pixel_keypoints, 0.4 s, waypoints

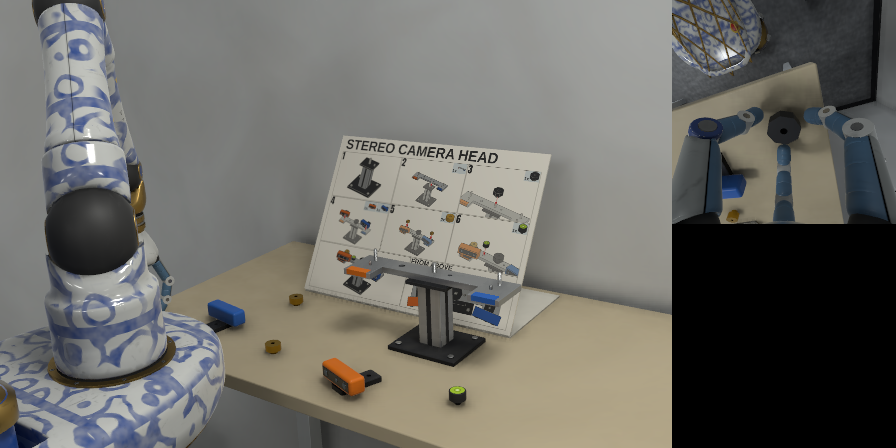R -342 153 1499, 7 95 30, -8 -30 95, 53, tips 0 -35 147, 30 17 146, -30 17 146. Base. Camera 603, -7 -95 -30

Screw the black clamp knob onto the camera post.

R295534500303642503308620498t500505500i497498500m504498500
